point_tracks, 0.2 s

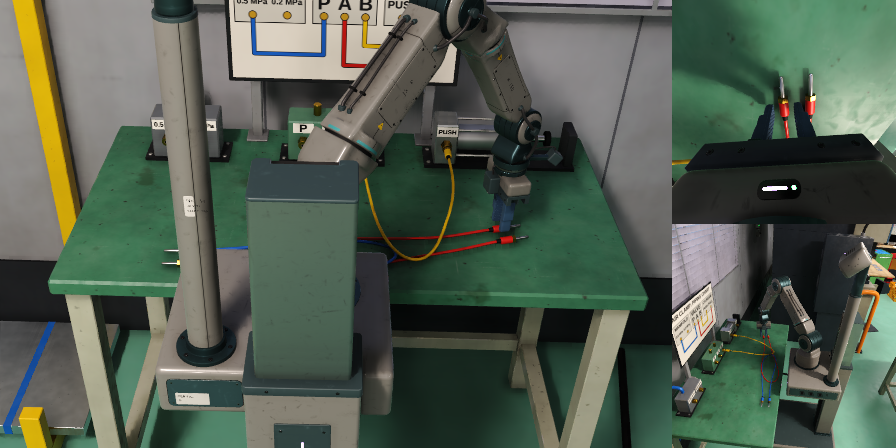R 334 -8 1709, -3 82 58, 23 57 -79, 28. Base. Camera 1008, 2 -81 -58
0: (508.8, 168.6, 1.640)
1: (495.6, 212.7, 1.728)
2: (504.8, 226.0, 1.690)
base: (0.000, 0.000, 0.000)

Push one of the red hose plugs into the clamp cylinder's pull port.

0: (508.0, 174.0, 1.646)
1: (495.1, 217.6, 1.735)
2: (504.2, 230.9, 1.697)
